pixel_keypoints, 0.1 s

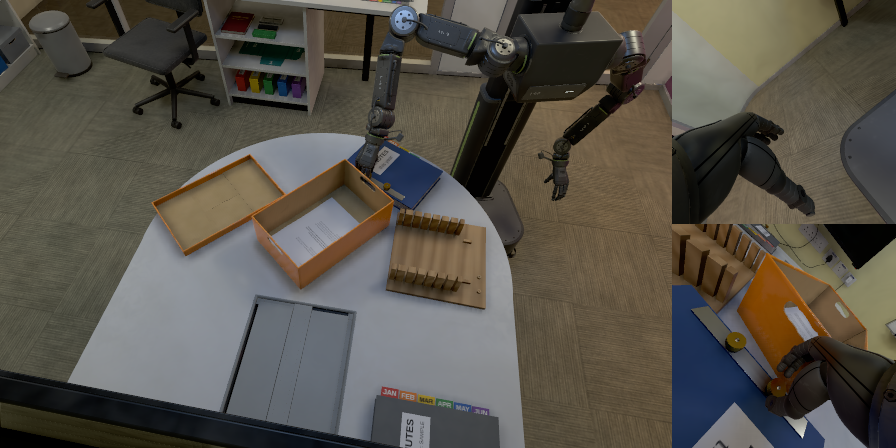R 114 -173 1456, -1 57 82, -46 73 -51, 33, tips 13 16 104, 19 62 105, 5 62 105, -8 34 55, -18 33 50. L 949 -151 1841, -2 57 82, -9 -82 57, 81, tips 13 10 103, 18 -89 104, 3 -90 105, -11 -90 102, -24 -88 86. Base. Camera 1914, 1 -57 -82

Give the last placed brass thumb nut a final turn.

R534390502534418504527435500t500500500i500500500m500500500r500500500l500501499 L724421500 B500500500
